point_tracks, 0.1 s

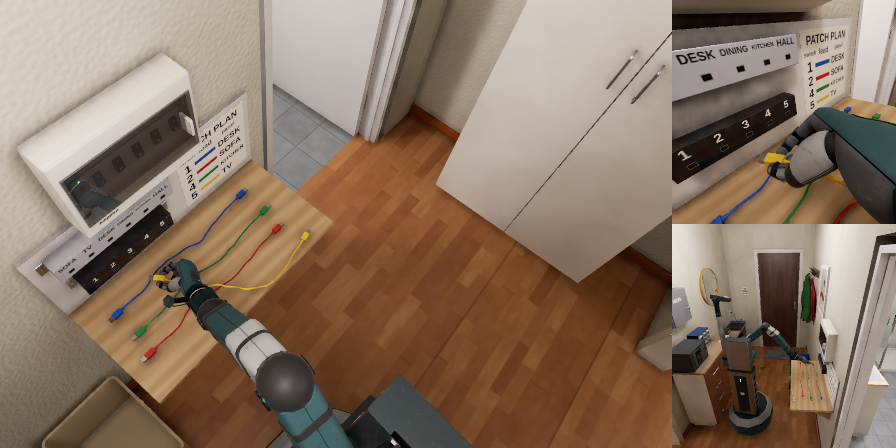R -442 139 1300, -83 19 52, 10 -87 49, 4, tips 16 33 124, 16 59 125, 6 45 63. Base. Camera 1373, 11 -48 -87
0: (194.2, 270.7, 1.238)
1: (160.5, 281.6, 1.295)
2: (163.0, 273.1, 1.306)
3: (0.016, 0.033, 0.124)
4: (0.016, 0.059, 0.125)
5: (0.006, 0.045, 0.063)
base: (0.000, 0.000, 0.000)

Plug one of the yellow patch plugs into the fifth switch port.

0: (194.5, 270.4, 1.239)
1: (160.9, 280.7, 1.296)
2: (163.0, 273.5, 1.306)
3: (0.017, 0.045, 0.121)
4: (0.018, 0.049, 0.122)
base: (0.063, -0.003, -0.095)
